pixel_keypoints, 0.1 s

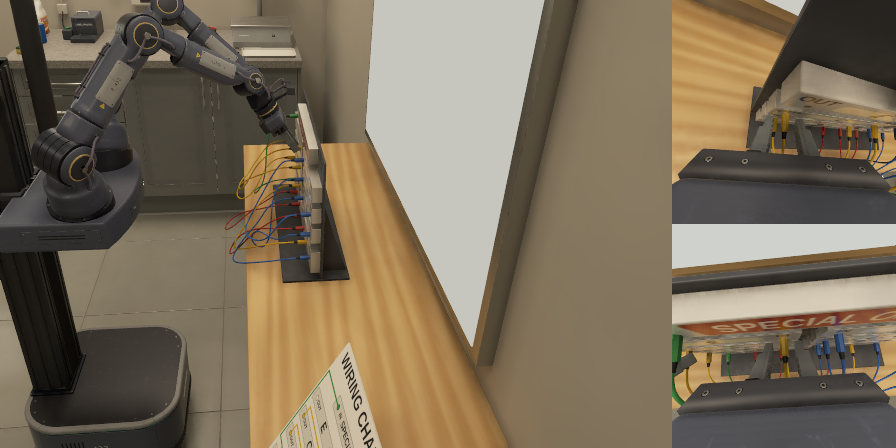R -120 -227 1731, 52 69 51, 14 51 -85, 30. L -151 -280 1936, 54 80 26, 14 22 -97, 30. Base. Camera 950, 4 -86 -51

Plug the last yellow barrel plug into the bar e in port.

R433332499 L432322500 B500500500
